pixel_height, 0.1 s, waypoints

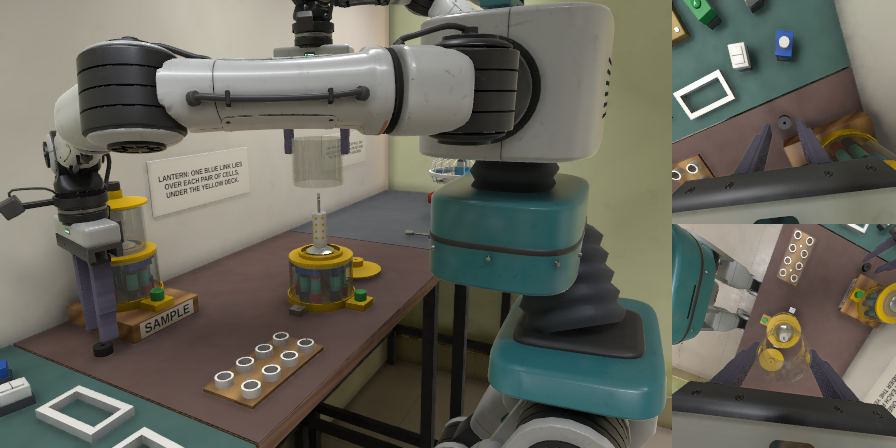R -35 82 868, 0 100 0, -97 0 25, 90. L -359 323 675, 0 100 0, -71 0 70, 47. Base. Camera 367, -1 25 97, 100 2 0

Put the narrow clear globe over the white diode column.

R316163255500500499497 L100324045500500500500 B500500500
